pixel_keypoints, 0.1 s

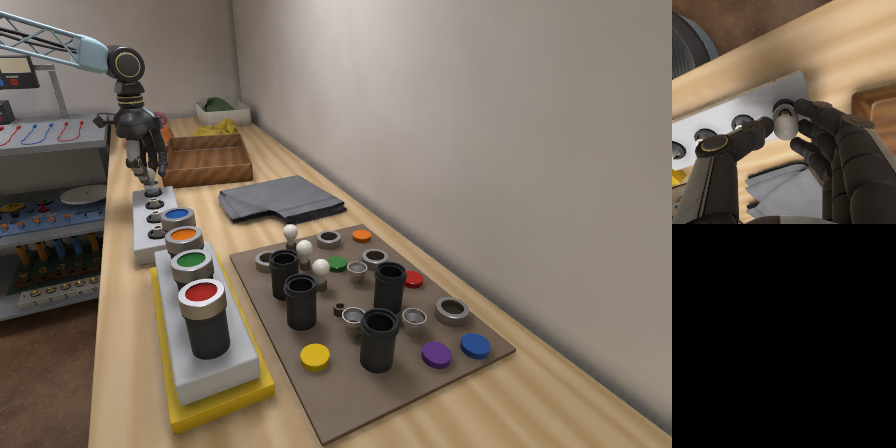R -523 -145 1044, -1 88 47, -4 -47 88, 30, tips 0 -25 176, 30 21 177, 0 28 179, -30 21 177. Camera 1279, 2 -89 -46

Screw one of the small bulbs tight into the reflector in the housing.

R302356499307425506316418492t500503499i500501500m500492498r500501500
